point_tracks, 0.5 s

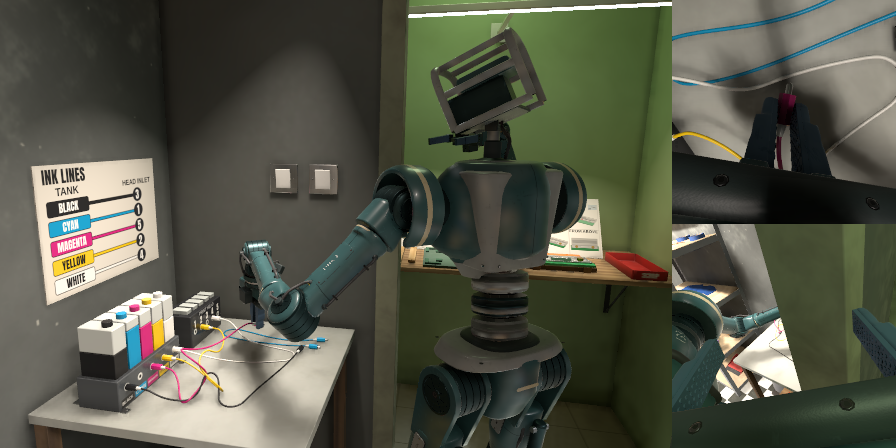R 324 -245 1367, -89 22 -41, -45 -17 88, 110. L -214 267 1252, -5 93 36, 65 30 -70, 13. Base. Camera 570, 1 -98 -18
0: (474.9, 134.7, 1.416)
1: (459.0, 140.5, 1.310)
2: (430.3, 140.1, 1.424)
10: (256.0, 281.9, 1.209)
11: (259.6, 323.9, 1.240)
12: (253.2, 318.4, 1.263)
base: (0.000, 0.000, 0.000)

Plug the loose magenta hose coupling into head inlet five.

0: (474.8, 134.7, 1.416)
1: (458.9, 140.5, 1.310)
2: (430.2, 140.1, 1.424)
10: (257.1, 277.5, 1.231)
11: (256.4, 316.7, 1.271)
12: (249.7, 314.7, 1.275)
